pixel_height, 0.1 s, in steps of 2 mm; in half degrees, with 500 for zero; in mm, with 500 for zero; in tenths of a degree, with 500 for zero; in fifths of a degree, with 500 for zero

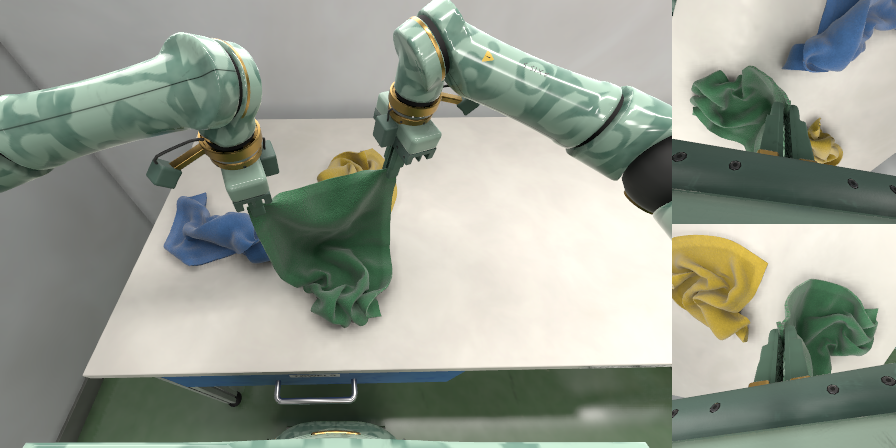R 99 339 391, -5 99 13, 37 14 -92, 4. L -127 338 300, -4 99 14, -37 -14 92, 4. Base. Head 0 52. Camera 1366, 0 79 62, 100 0 0

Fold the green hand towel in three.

R400154531503508501499 L253186532504508502499 B500500500 E499500
